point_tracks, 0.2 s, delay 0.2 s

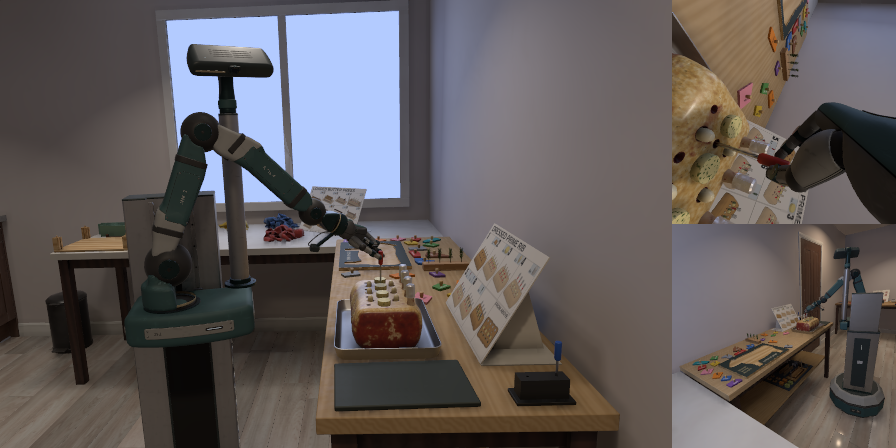R 125 89 1385, 74 64 -20, 40 -19 90, 2, tips 15 35 124, 16 58 125, 7 45 63. Base. Camera 559, -3 -98 -19
0: (347.3, 227.2, 1.409)
1: (377.0, 254.8, 1.375)
2: (379.4, 252.9, 1.395)
3: (0.015, 0.035, 0.124)
4: (0.016, 0.058, 0.125)
5: (0.007, 0.045, 0.063)
base: (0.000, 0.000, 0.000)

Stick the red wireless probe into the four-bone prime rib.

0: (346.8, 238.5, 1.415)
1: (376.5, 266.2, 1.382)
2: (378.8, 264.4, 1.400)
3: (0.016, 0.043, 0.122)
4: (0.017, 0.051, 0.123)
5: (0.006, 0.045, 0.062)
